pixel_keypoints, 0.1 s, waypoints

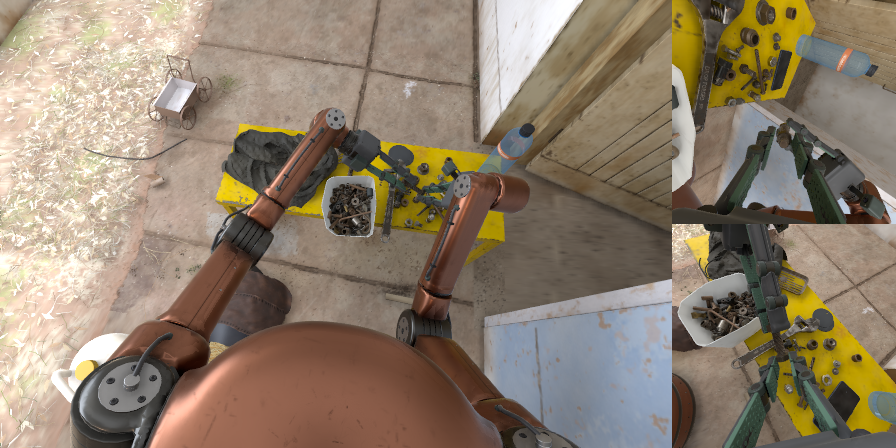R 258 -84 899, -31 -8 95, 48 -87 8, 20. L 193 -120 896, 83 49 27, 48 -37 -80, 31. Camera 1421, 0 -36 -93

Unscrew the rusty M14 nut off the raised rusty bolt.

R618454499588460500592450499 L533400499572430506563439493
